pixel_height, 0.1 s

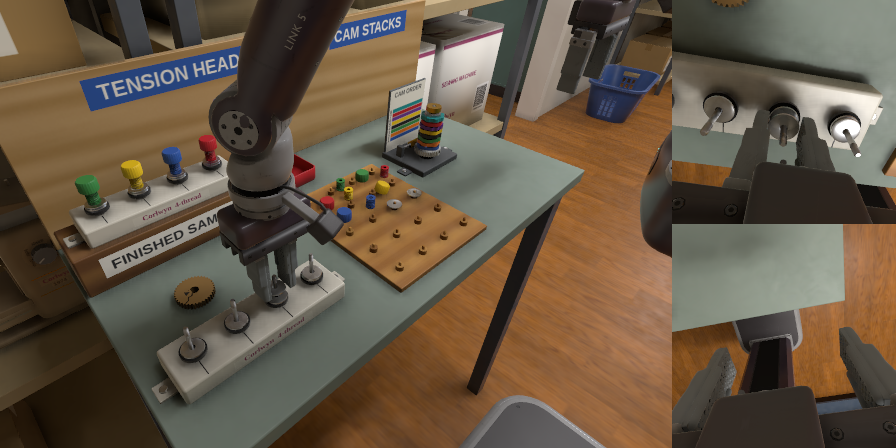R 422 243 717, 0 100 0, 74 0 67, 94. L -76 386 370, 1 100 0, 75 0 66, 27. Base. Camera 454, 0 62 78, 100 -1 0

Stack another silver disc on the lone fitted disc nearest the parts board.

R580076212500500500500 L275284063500500500493 B500500500
